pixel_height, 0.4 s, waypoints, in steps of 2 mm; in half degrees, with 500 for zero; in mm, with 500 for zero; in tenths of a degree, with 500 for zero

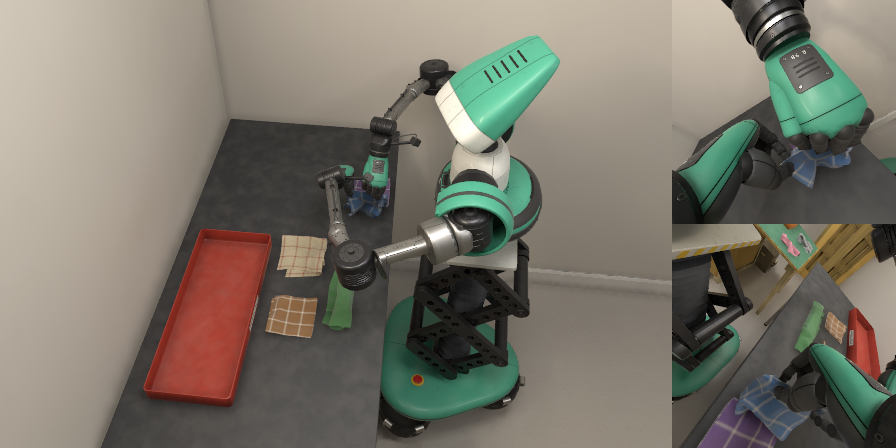R 126 1279 1301, -7 98 17, -12 16 -98, 0, tips 15 40 124, 16 56 125, 7 45 65, -10 42 58, -22 41 53. L 43 1276 1309, 17 98 11, -12 13 -98, 0, tips 16 -40 123, 17 -56 124, 6 -45 63, -10 -43 56, -22 -42 51. Base. Camera 2229, 0 74 68, 100 0 0

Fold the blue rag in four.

R375209458506500500500t501508497i501491497m500500499r500501499l501500499 L349206459504500499500t501489496i501511496m500500500r500500500l500500501 B500500500
